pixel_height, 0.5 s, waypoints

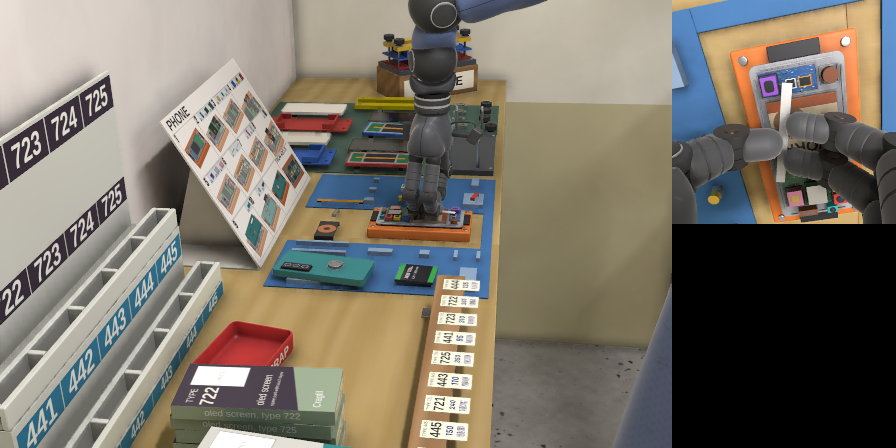R 142 629 1437, -1 100 0, -41 0 -91, 1, tips 0 -12 158, 15 11 160, -15 11 160. Camera 657, -1 41 91, 100 4 0

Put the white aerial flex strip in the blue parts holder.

R429205034500500500499t500504497i500496498m500496498
